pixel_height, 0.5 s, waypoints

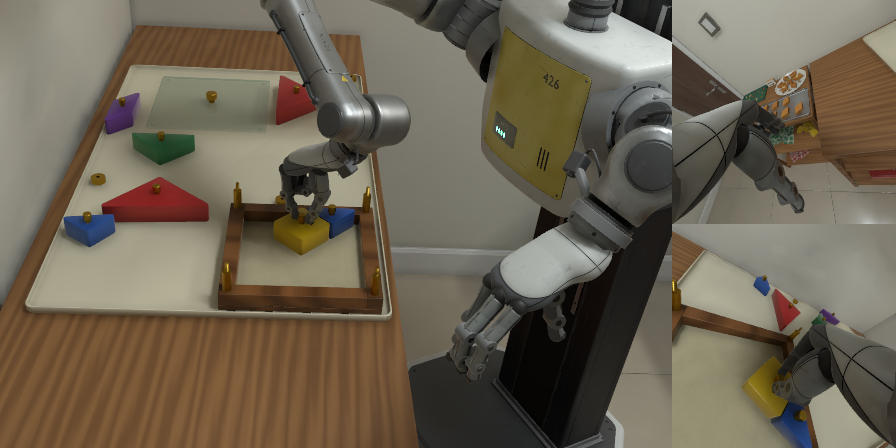R -12 743 1098, -2 100 2, -89 -3 45, 3, tips 16 36 134, 17 62 136, 7 48 68, -11 46 60. L 220 577 629, 0 100 0, 90 0 43, 104, tips 9 10 133, 25 -112 135, 6 -113 135, -11 -113 131. Base. Camera 810, 3 57 82, 100 -6 0

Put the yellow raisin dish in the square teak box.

R301211071500500500507t499495500i499507500m500499501r500500501 L507340234500500500500 B500500500
